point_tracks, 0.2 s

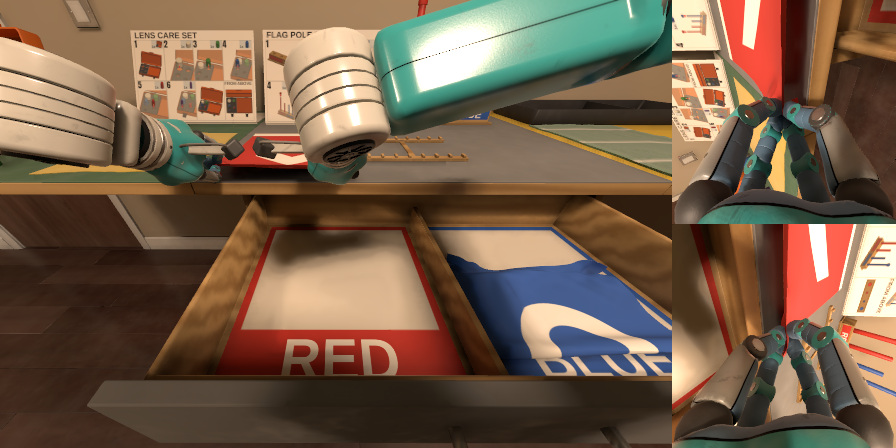R -2 -99 382, -1 -5 100, 70 -71 -2, 1, tips 0 -4 126, 12 0 125, 0 10 126, -9 0 129. L -213 -100 380, 0 -8 100, 70 71 6, 0, tips 0 7 124, 9 0 125, 0 -6 127, -5 0 127. Base. Head 0 36. Camera 1002, 0 -81 -59
0: (334.6, 143.6, 0.263)
1: (329.5, 169.6, 0.383)
2: (338.0, 160.9, 0.382)
3: (0.000, -0.004, 0.126)
4: (0.012, 0.000, 0.125)
5: (0.000, 0.010, 0.126)
6: (-0.009, 0.000, 0.129)
10: (151.9, 145.3, 0.261)
11: (213.8, 168.6, 0.381)
12: (205.1, 160.1, 0.380)
13: (0.000, 0.007, 0.124)
14: (0.009, 0.000, 0.125)
15: (0.000, -0.006, 0.127)
16: (-0.005, 0.000, 0.127)
base: (0.000, 0.000, 0.000)
head: (0.000, 0.629)

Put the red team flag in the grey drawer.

0: (334.6, 119.6, 0.242)
1: (329.3, 152.3, 0.362)
2: (338.0, 143.3, 0.361)
3: (0.000, 0.023, 0.107)
4: (-0.022, 0.000, 0.099)
5: (0.000, -0.024, 0.098)
6: (0.035, 0.000, 0.098)
10: (135.7, 119.4, 0.240)
11: (206.6, 151.5, 0.360)
12: (197.3, 142.3, 0.358)
13: (0.000, -0.025, 0.095)
14: (-0.035, 0.000, 0.076)
15: (0.000, 0.036, 0.074)
16: (0.045, 0.000, 0.072)
base: (0.000, 0.000, -0.001)
